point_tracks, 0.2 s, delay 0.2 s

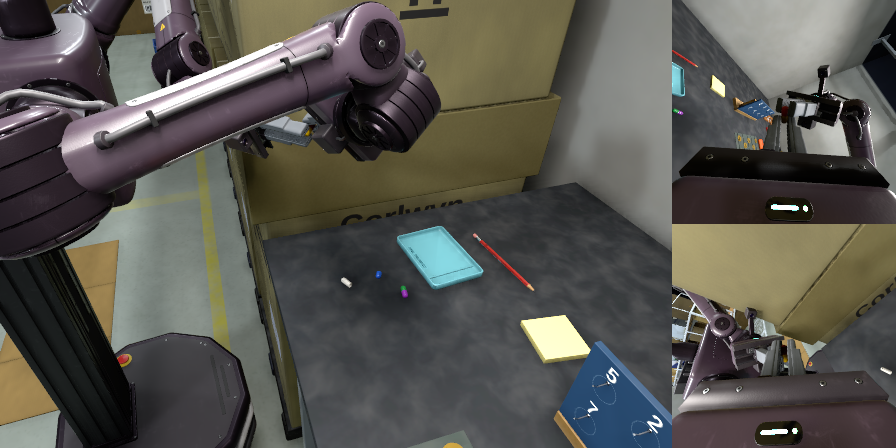R -28 -143 637, -43 -14 89, 68 59 42, 9. L -51 -128 641, 86 29 -43, -25 -51 -83, 9. Camera 575, -1 -80 -60
0: (355.4, 115.6, 0.530)
1: (308.0, 114.3, 0.630)
2: (322.6, 128.7, 0.643)
10: (235.3, 117.6, 0.693)
11: (296.2, 126.3, 0.629)
12: (302.5, 139.9, 0.653)

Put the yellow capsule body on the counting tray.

0: (357.6, 112.3, 0.532)
1: (310.8, 112.4, 0.633)
2: (323.9, 125.4, 0.644)
10: (233.3, 118.6, 0.693)
11: (292.1, 123.5, 0.624)
12: (301.9, 144.1, 0.660)
